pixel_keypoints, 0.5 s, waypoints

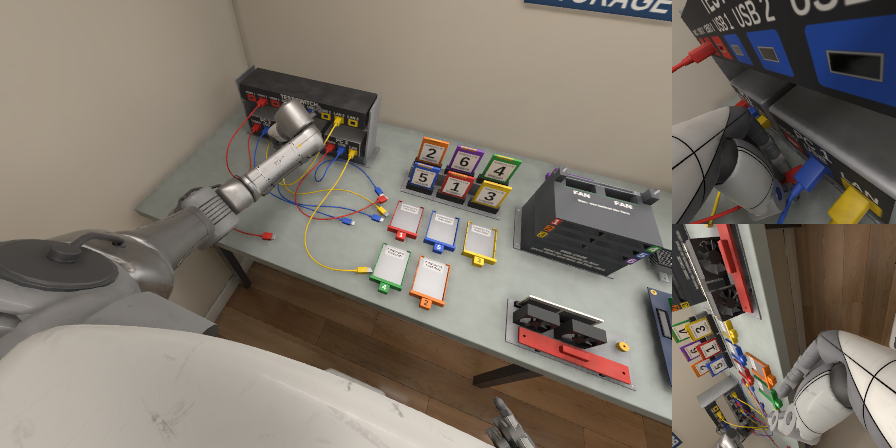R 275 307 453, -43 -87 23, 22 14 96, 9, tips 16 33 135, 16 68 135, 7 47 80, -11 44 71. L -151 -249 937, 13 45 88, 74 55 -39, 4, tips 16 -36 134, 17 -66 135, 7 -47 74, -11 -43 66. Base. Head 22 55. Camera 636, 0 -57 -82

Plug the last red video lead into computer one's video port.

R711881500670787495663772505t500500499i500500500m500500500r500500500 L439345488452388493449385488t505463482i507535481m500499494r500498495 B500500500
